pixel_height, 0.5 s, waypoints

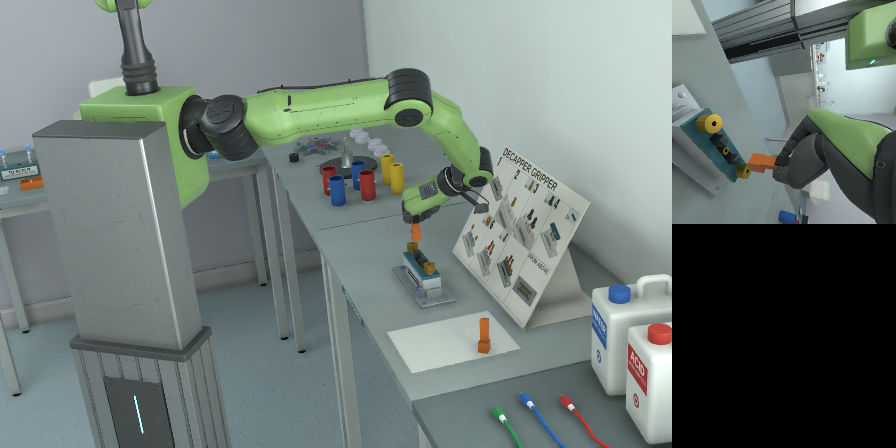R 99 815 1903, -15 71 69, -98 0 -21, 4, tips 15 33 124, 16 59 126, 7 45 63, -10 43 56. Base. Camera 979, -4 39 92, 100 10 0

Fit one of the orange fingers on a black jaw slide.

R415226144500500501496t501514496i502487496m500500500r500500500 B500500500
